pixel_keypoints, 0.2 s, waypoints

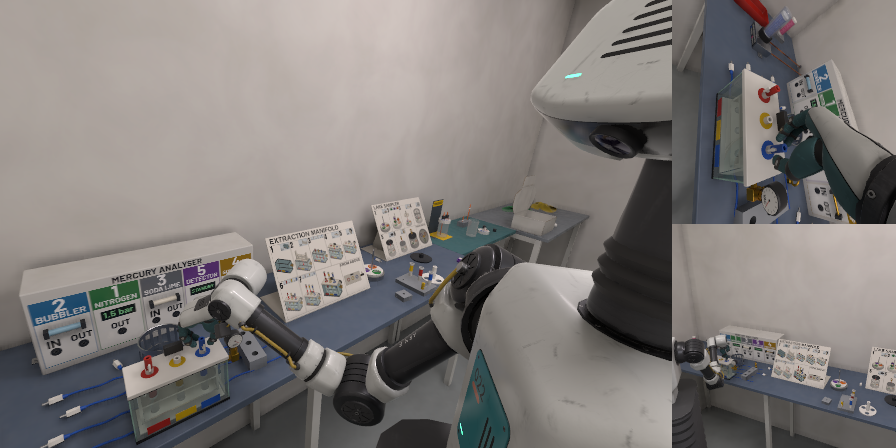R -313 272 722, -12 81 58, -99 -9 -8, 20, tips 15 29 124, 23 65 125, 6 65 125, -10 41 61, -21 40 55. Base. Camera 685, 7 -94 -33

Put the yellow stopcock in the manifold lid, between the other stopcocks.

R359622500376672500356671499t500499500i500500500m500500500r500500503l500500503 B500500500
